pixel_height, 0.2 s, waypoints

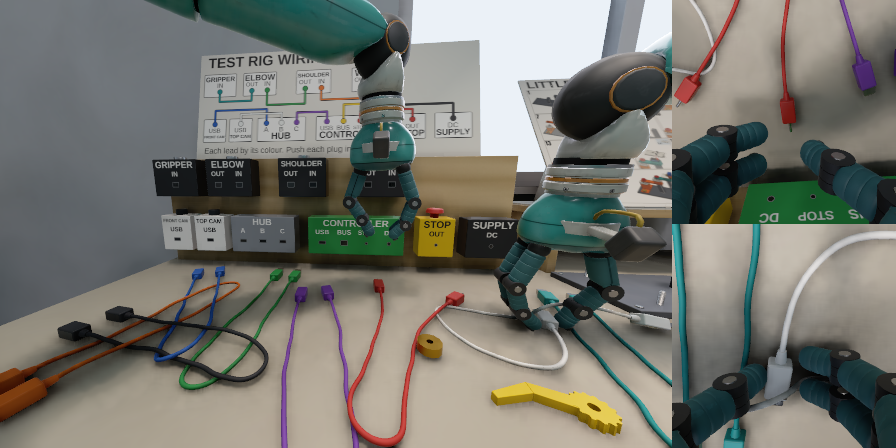R 255 152 252, 1 99 11, -97 -1 23, 20, tips 0 -20 146, 12 18 146, -12 18 146. L 71 60 342, 5 99 10, -97 3 25, 21, tips 0 19 145, 12 -19 147, -12 -19 147. Base. Head -9 9. Camera 169, 0 16 99, 100 0 0

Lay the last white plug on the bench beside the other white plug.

R545316014499500500501t500500500i500501501m500501501 L381226109500500500499t500500500i500500500m500500500
